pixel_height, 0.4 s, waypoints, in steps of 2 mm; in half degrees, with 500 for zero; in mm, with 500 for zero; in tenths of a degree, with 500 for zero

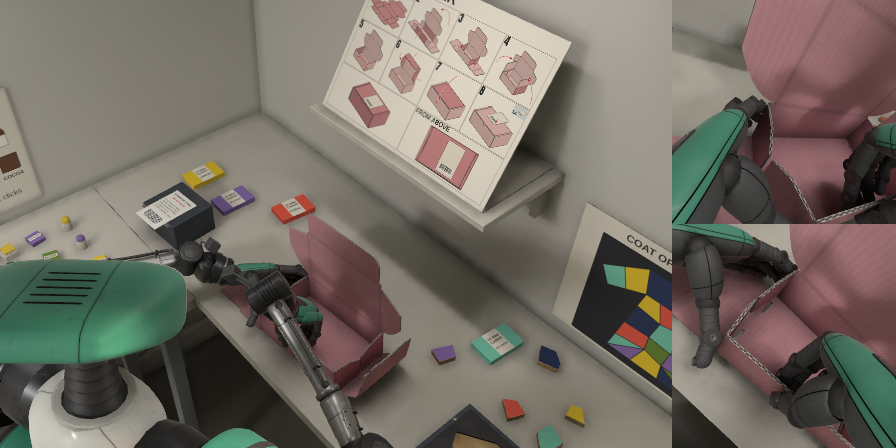R -87 1128 889, -13 98 -14, 58 19 79, 0, tips 17 42 124, 22 54 126, 5 52 124, -13 49 121, -28 51 110. L -95 1133 980, 60 47 -65, -73 1 -68, 96, tips 15 36 106, 21 -130 107, 4 -130 108, -12 -131 104, -31 -125 84. Base. Camera 1972, 0 68 74, 100 0 0

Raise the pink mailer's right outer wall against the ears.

R288344417498500500501t505541474i497475487m500491495r501495498 L288305419500501500500t500496503i500503502m500503502r500507506l501505506 B500500500
